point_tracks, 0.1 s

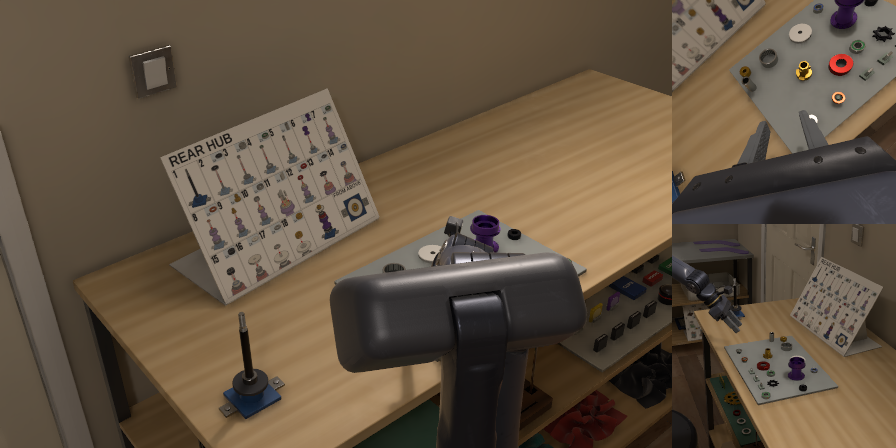R 161 124 1345, -11 31 94, 98 -14 16, 44. Base. Camera 938, -4 -84 -54
0: (447.0, 279.1, 1.232)
1: (411.8, 299.4, 1.340)
2: (448.3, 293.4, 1.350)
base: (0.000, 0.000, 0.000)

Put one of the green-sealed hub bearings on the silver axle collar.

0: (468.1, 269.1, 1.258)
1: (435.9, 287.4, 1.371)
2: (472.6, 283.9, 1.375)
